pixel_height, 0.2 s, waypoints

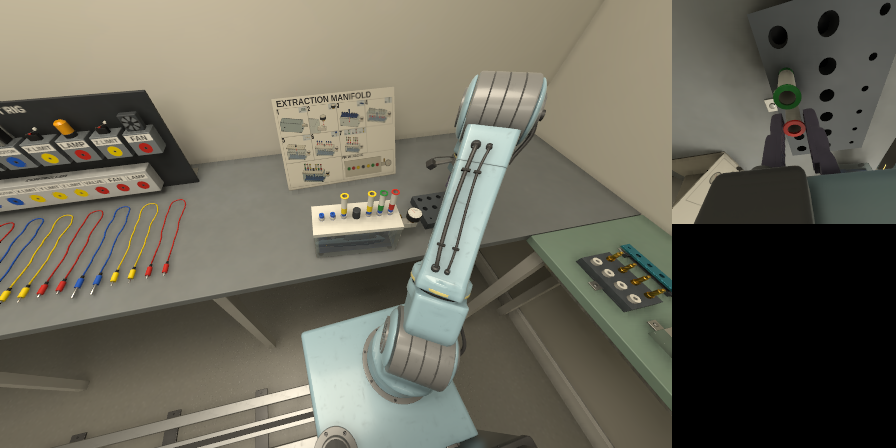R 384 538 589, 0 100 0, 20 0 -98, 20. Base. Head -15 52. Camera 608, 0 79 62, 100 0 0

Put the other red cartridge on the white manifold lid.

R452179091500500500480 B500500500
